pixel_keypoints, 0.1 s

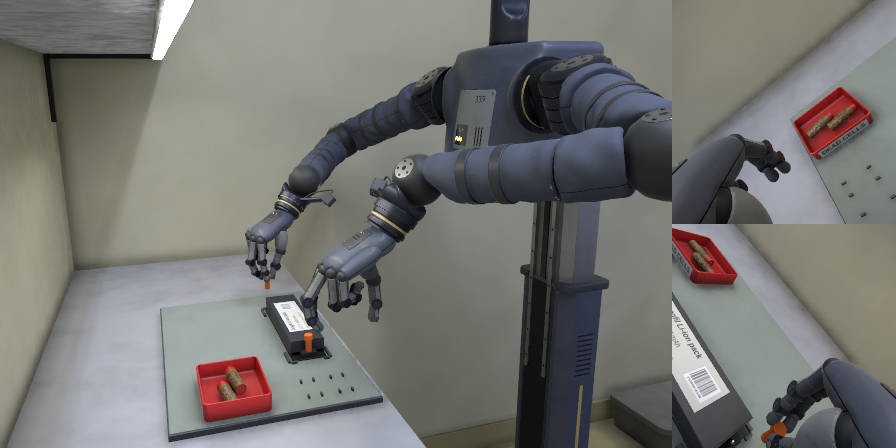R -146 106 1231, -5 98 18, -73 8 -68, 5, tips 15 36 125, 24 55 126, 6 58 125, -10 42 56, -22 42 51. L 13 134 828, 1 97 23, 95 -8 30, 70, tips 15 -4 124, 24 -89 126, 7 -89 125, -10 -40 66, -21 -39 60. Base. Camera 477, -1 -97 -23

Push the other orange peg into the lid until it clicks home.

R442494496444575494437578497t502516494i498492497m500492496r500502499l501499500 L507517500537631500478643500t500499500i500500500m500500500r500500500l500500500 B500500500
